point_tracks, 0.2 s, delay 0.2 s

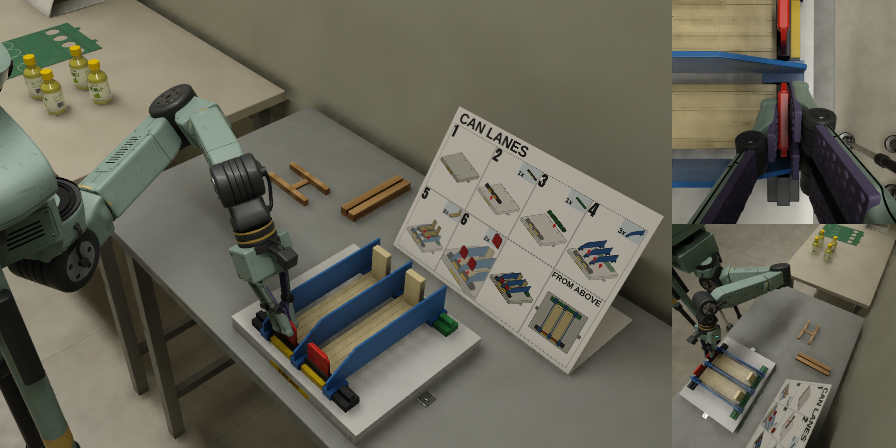R -81 156 1167, 27 90 33, -75 42 -51, 6. Base. Camera 966, 1 -76 -64
0: (262.1, 253.9, 1.126)
1: (291.2, 316.1, 1.173)
2: (278.5, 324.0, 1.160)
base: (0.000, 0.000, 0.000)

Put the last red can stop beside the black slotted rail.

0: (262.3, 256.3, 1.130)
1: (295.3, 315.7, 1.182)
2: (274.7, 328.5, 1.160)
